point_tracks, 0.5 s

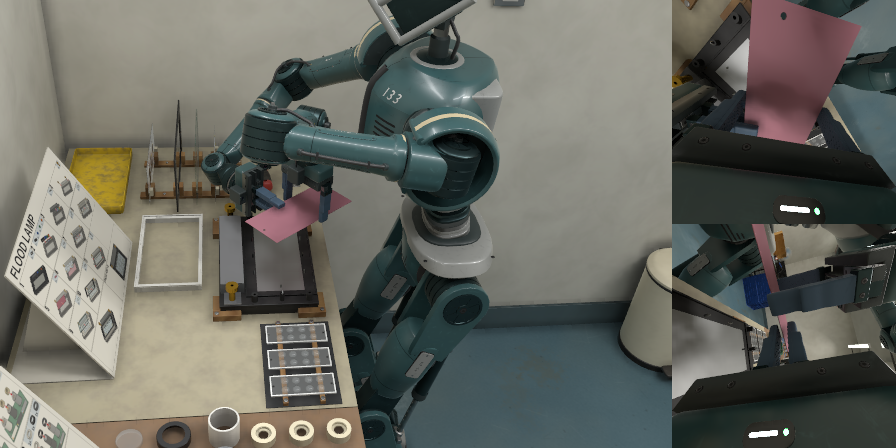R -127 -36 1675, 73 45 -52, 7 -80 -59, 11. L -68 -41 1677, -7 80 59, 73 44 -52, 99. Base. Camera 1124, 7 -80 -59
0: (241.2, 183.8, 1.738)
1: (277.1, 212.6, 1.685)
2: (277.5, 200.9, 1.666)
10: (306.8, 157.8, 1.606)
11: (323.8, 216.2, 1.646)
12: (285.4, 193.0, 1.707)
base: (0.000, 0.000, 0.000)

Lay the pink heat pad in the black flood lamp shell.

0: (238.5, 177.6, 1.742)
1: (273.7, 210.2, 1.697)
2: (275.0, 195.9, 1.672)
10: (306.9, 157.8, 1.606)
11: (321.9, 215.0, 1.649)
12: (287.3, 194.1, 1.704)
